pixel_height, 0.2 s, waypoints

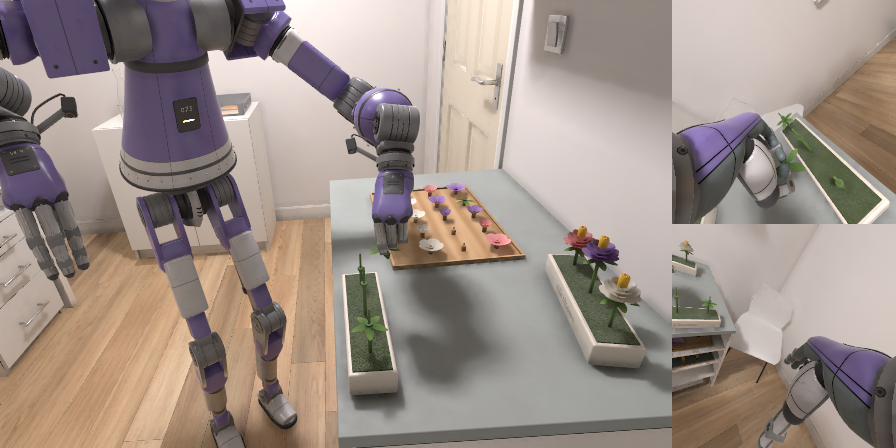R -377 269 486, 0 100 0, 61 0 -79, 96, tips 15 -12 123, 21 106 124, 4 106 125, -13 107 122. L 63 394 631, 0 100 0, 15 0 99, 1, tips 18 -34 106, 19 -55 108, 6 -44 65, -10 -42 58. Base. Camera 542, -3 47 88, 100 6 0

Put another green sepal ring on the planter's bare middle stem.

R068245273500500500500 L372256157500511500499t500498498i501505498m500501500r500500501 B500500500
